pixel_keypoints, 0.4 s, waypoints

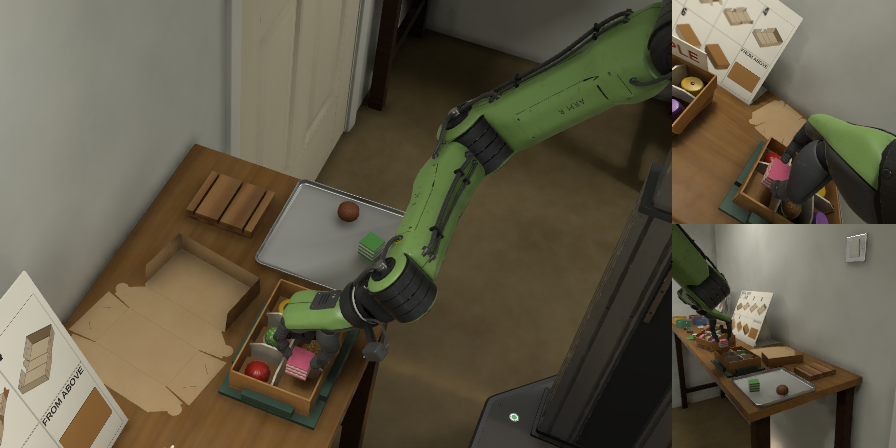R -48 185 1398, -15 67 73, -93 -35 13, 15, tips 15 26 124, 15 68 125, 6 44 68, -10 41 60. Base. Camera 2074, 8 -66 -75

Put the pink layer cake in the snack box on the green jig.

R476621504471703504458694503t500506499i500493498m500500500r500499500 B500500501
